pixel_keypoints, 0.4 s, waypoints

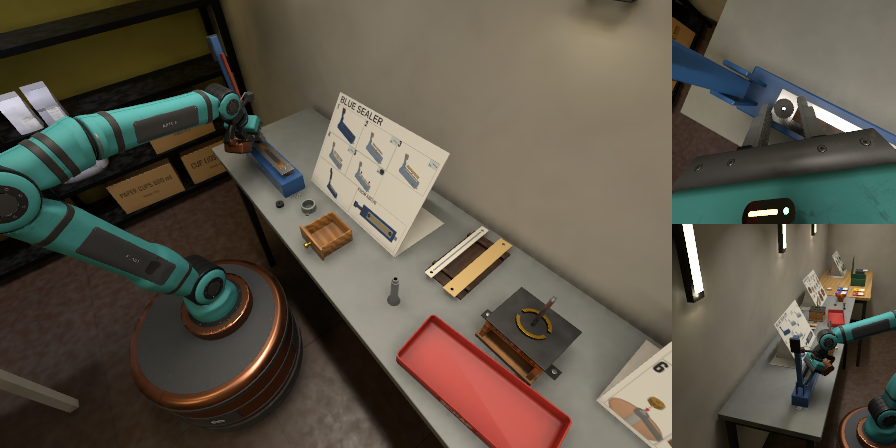R -282 -304 1142, 22 22 95, 96 15 -25, 36. Base. Camera 710, -9 -67 -74

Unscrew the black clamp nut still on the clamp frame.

R410345497418371494423371506 B500500500
